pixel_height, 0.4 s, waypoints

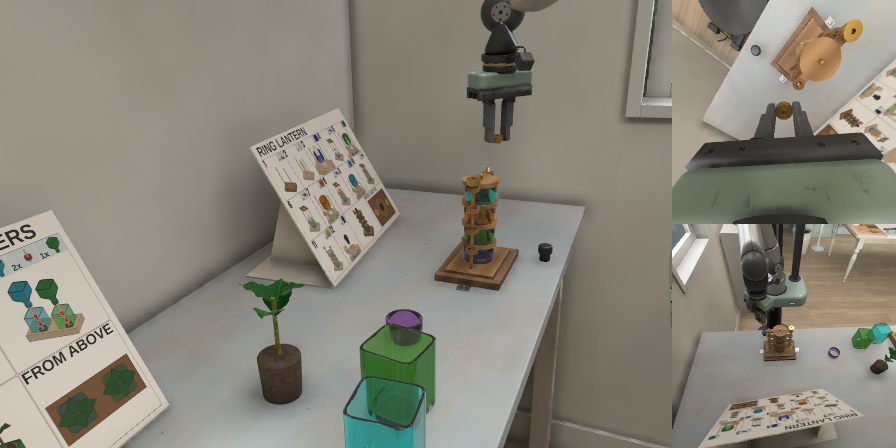R 297 243 1108, 0 100 1, -95 0 -30, 23. Base. Camera 489, -2 34 94, 100 6 0

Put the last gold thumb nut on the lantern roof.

R487142237499482500494 B500500500
